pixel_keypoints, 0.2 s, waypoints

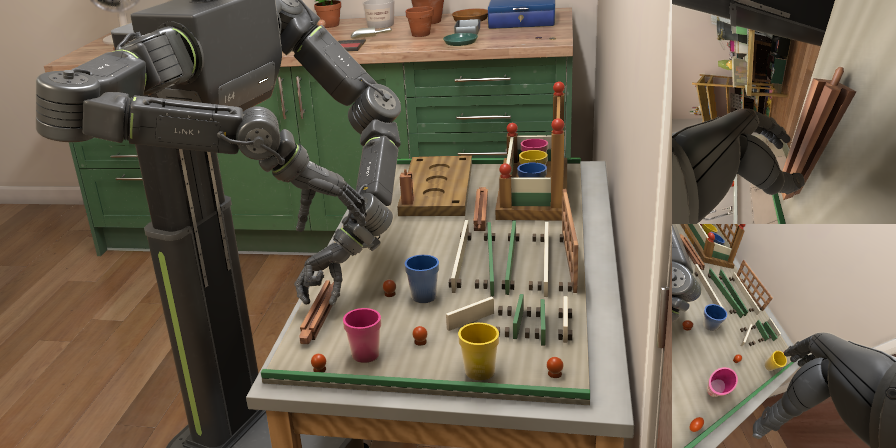R -10 -5 1401, 10 90 43, 98 -16 10, 81, tips 13 -10 103, 18 89 104, 3 90 105, -11 90 102, -24 88 86. L -34 153 1704, -8 98 -20, 96 3 -28, 42, tips 12 -12 104, 19 -66 105, 5 -67 106, -8 -34 55, -18 -33 50. Base. Camera 910, -10 -90 -43

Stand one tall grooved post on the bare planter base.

R485395500464501500522487500 L489535504496621505470619504t500500500m500500500r500500500l500500500 B500500500
